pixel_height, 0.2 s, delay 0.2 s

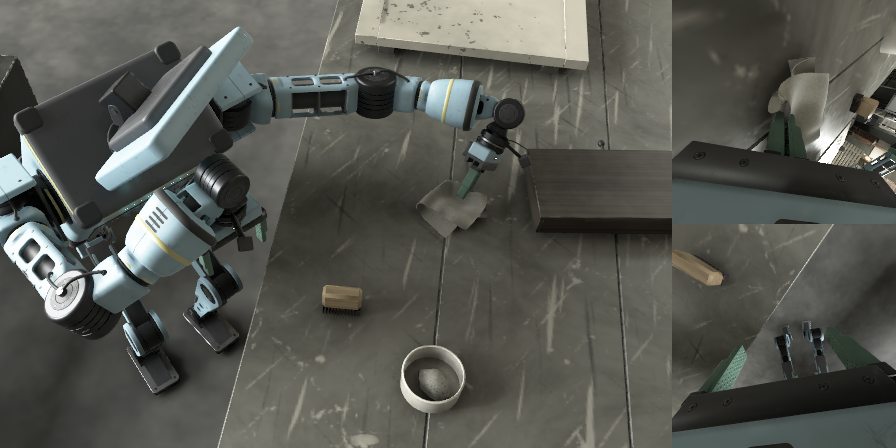R -179 1142 779, 0 100 0, -77 0 -63, 110. L 309 1321 1068, -44 73 -52, -48 -68 -55, 2. Camera 1347, 1 80 59, 100 -1 0

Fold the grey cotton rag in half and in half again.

R234250204 L462192027501500499498
